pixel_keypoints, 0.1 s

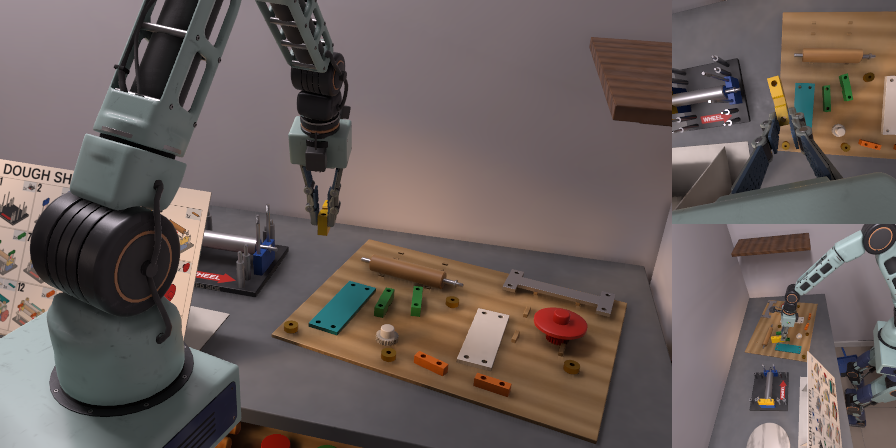R -23 -19 1216, 2 76 65, 99 10 -14, 17. Base. Camera 1509, 2 -90 -44

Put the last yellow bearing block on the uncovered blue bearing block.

R460381519459462517470464519 B500500500
